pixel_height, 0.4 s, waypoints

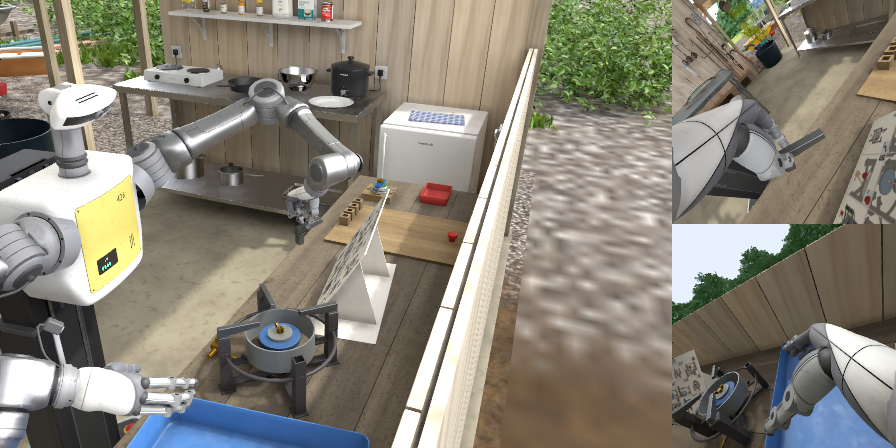R -285 682 750, 39 50 77, 89 0 -45, 104, tips 9 -10 133, 25 113 135, 7 113 135, -11 113 131. L -70 718 1419, 2 100 2, 71 0 -70, 0, tips 17 -41 132, 18 -62 134, 7 -49 68, -11 -47 60. Base. Camera 933, 1 45 89, 100 -3 0

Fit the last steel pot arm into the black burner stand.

R161375251500500500499t500500500i500500500m500500500r500500500 L295241241500456501500t503472487i504527487m500500500r500500500 B500500500
